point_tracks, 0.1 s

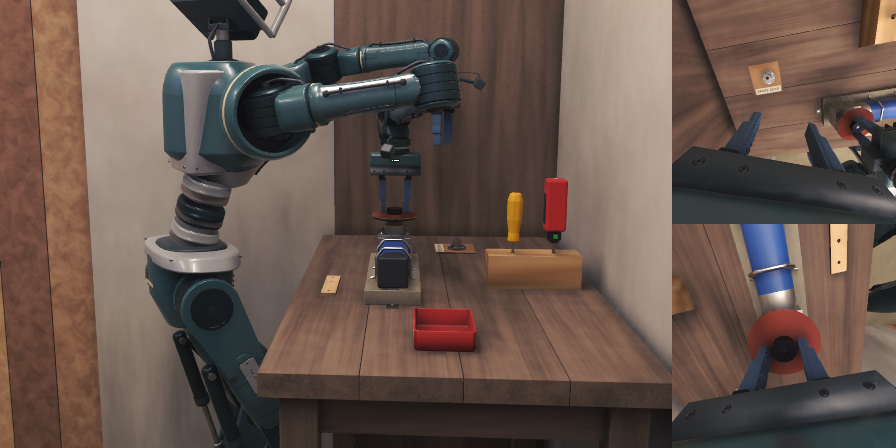R 131 -38 1836, 0 98 19, -100 -1 4, 39. L 257 -204 1983, 1 98 18, -45 16 -88, 62. Base. Camera 448, 0 -98 -18
0: (394.4, 152.0, 1.813)
1: (407.1, 205.8, 1.835)
2: (380.5, 205.7, 1.838)
10: (442.7, 87.9, 1.961)
11: (435.9, 139.7, 1.947)
12: (447.5, 137.2, 2.019)
base: (0.000, 0.000, 0.000)

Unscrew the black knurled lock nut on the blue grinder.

0: (394.6, 151.9, 1.813)
1: (405.9, 206.9, 1.821)
2: (382.2, 204.5, 1.851)
10: (442.7, 87.9, 1.961)
11: (435.8, 139.7, 1.947)
12: (447.5, 137.2, 2.019)
